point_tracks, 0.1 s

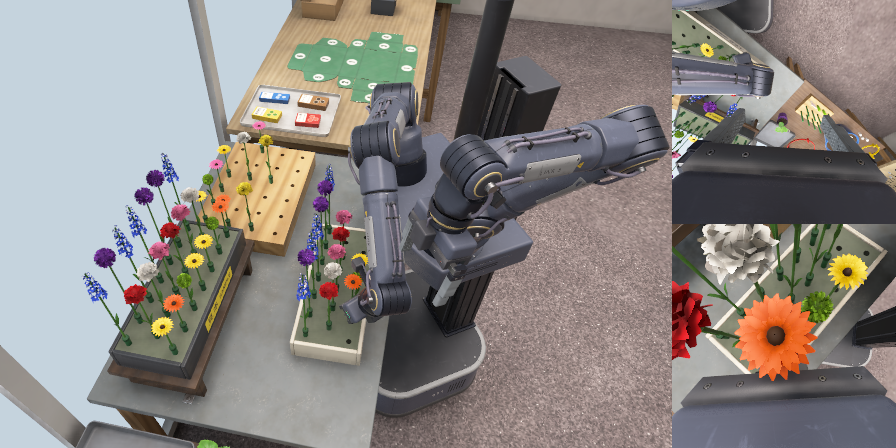R 40 195 1210, -31 21 93, 82 -44 37, 13. L 146 78 837, -18 70 69, 37 70 -61, 110. Base. Camera 1914, 1 -66 -75
0: (370.0, 300.4, 1.098)
1: (346.0, 307.2, 1.204)
2: (357.1, 300.3, 1.216)
10: (446.0, 219.2, 0.754)
11: (441.4, 300.4, 0.797)
12: (404.2, 241.6, 0.877)
base: (0.000, 0.000, 0.000)

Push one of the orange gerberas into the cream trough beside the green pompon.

0: (369.6, 304.1, 1.110)
1: (345.9, 310.4, 1.215)
2: (356.8, 303.6, 1.227)
10: (446.1, 219.3, 0.754)
11: (441.5, 300.7, 0.797)
12: (404.2, 241.7, 0.877)
